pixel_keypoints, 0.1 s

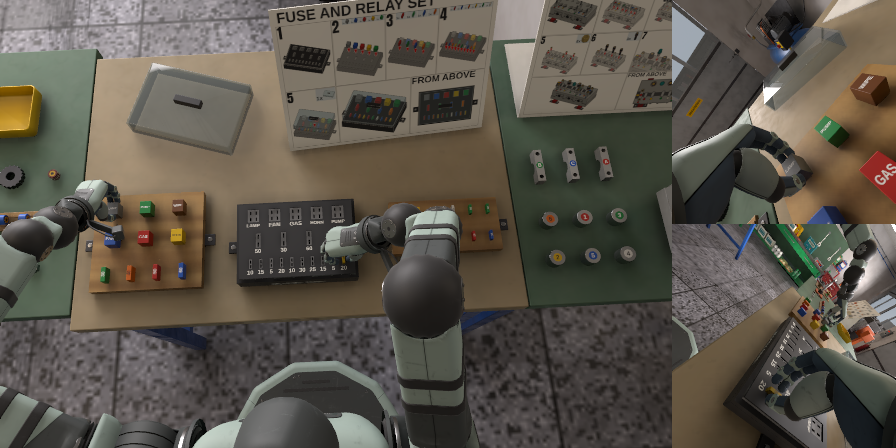R 14 65 1007, 2 33 95, -100 -6 4, 11, tips 13 28 105, 20 52 105, 5 51 105, -8 35 53. L -447 -32 1054, 2 31 95, 5 95 -31, 21, tips 13 -22 104, 20 -56 105, 6 -56 105, -8 -33 53. Base. Camera 1897, -1 -31 -95

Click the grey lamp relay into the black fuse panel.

R507516485517546487497544486t500498500i500502500m499502500r500500502 L247438491274482494276463490t501488497i499507499m499507498r500500498 B500500500
